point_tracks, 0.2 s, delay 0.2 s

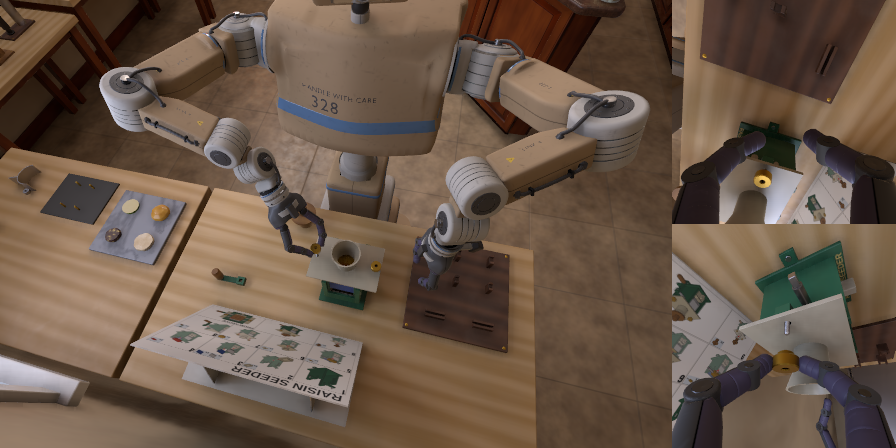R -53 56 818, 49 75 44, 70 -65 32, 20, tips 0 -17 145, 0 19 146. L 190 102 775, -7 45 89, 12 89 -44, 34, tips 0 26 146, 0 -24 147. Base. Camera 913, -4 -47 -88
0: (284.8, 207.6, 0.765)
1: (306.9, 251.9, 0.812)
2: (318.8, 240.8, 0.824)
3: (0.000, -0.017, 0.145)
4: (0.000, 0.019, 0.146)
10: (437.1, 247.9, 0.668)
11: (422.0, 279.6, 0.764)
12: (416.5, 257.1, 0.787)
13: (0.000, 0.026, 0.146)
14: (0.000, -0.024, 0.147)
base: (0.000, 0.000, 0.000)

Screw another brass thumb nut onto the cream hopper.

0: (285.4, 210.2, 0.777)
1: (309.3, 251.7, 0.826)
2: (316.8, 244.8, 0.834)
3: (0.000, -0.002, 0.139)
4: (0.000, -0.002, 0.137)
10: (387.6, 238.0, 0.684)
11: (388.5, 270.0, 0.779)
12: (375.6, 250.8, 0.802)
13: (0.000, 0.026, 0.147)
14: (0.000, -0.025, 0.147)
